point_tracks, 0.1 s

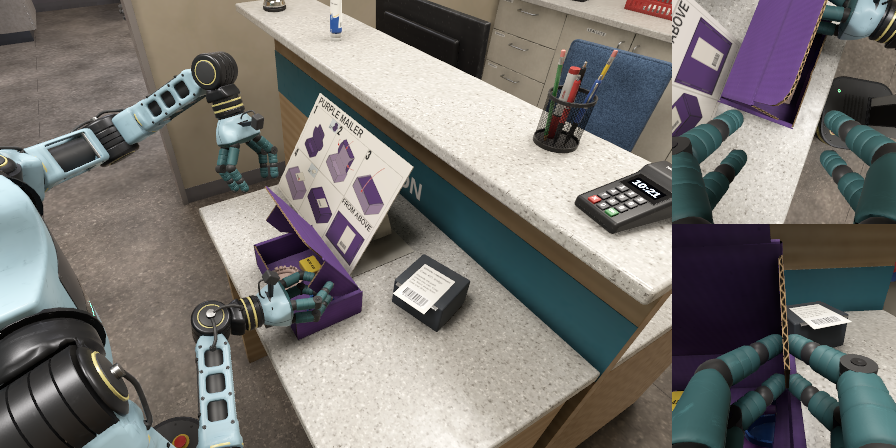R -23 129 832, 88 -21 42, 46 60 -66, 0, tips 19 -6 131, 19 8 130, -19 9 131, -19 -5 131. L -171 -95 886, 27 90 35, -66 43 -61, 62, tips 18 39 131, 19 -39 131, -19 -39 131, -19 39 131. Base. Camera 746, 0 -76 -65
0: (265.1, 306.9, 0.781)
1: (321.1, 285.1, 0.838)
2: (325.6, 292.3, 0.825)
3: (0.019, -0.006, 0.131)
4: (0.019, 0.008, 0.130)
5: (-0.019, 0.009, 0.131)
6: (-0.019, -0.005, 0.131)
10: (232.8, 121.3, 0.845)
11: (237.3, 185.1, 0.861)
12: (268.0, 170.6, 0.911)
13: (0.018, 0.039, 0.131)
14: (0.019, -0.039, 0.131)
15: (-0.019, -0.039, 0.131)
16: (-0.019, 0.039, 0.131)
base: (0.000, 0.000, 0.000)

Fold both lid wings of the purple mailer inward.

0: (265.4, 307.3, 0.782)
1: (321.3, 285.6, 0.839)
2: (325.8, 292.7, 0.826)
3: (0.019, 0.000, 0.128)
4: (0.019, -0.005, 0.125)
5: (-0.019, -0.006, 0.123)
6: (-0.019, 0.005, 0.126)
10: (257.9, 105.3, 0.821)
11: (258.2, 170.8, 0.822)
12: (293.6, 160.2, 0.865)
15: (-0.019, -0.040, 0.131)
